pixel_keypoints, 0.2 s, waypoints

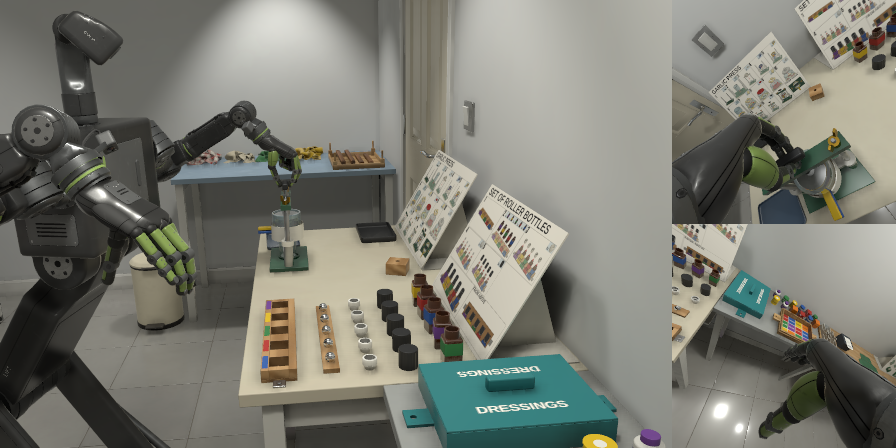R -250 73 807, 3 96 28, 98 3 -19, 96, tips 15 -12 123, 21 106 124, 4 106 125, -13 107 122, -28 104 102. L -145 -119 1724, 4 96 27, -100 6 -6, 13, tips 15 -33 124, 24 -61 125, 7 -61 125, -10 -43 56, -22 -42 51. Base. Camera 597, -3 -96 -28

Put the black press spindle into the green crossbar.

R302448502273577501353581501t500500500 L446374501441437501456436501t500504500i500495500m500494500r500501500l501501500 B500499500
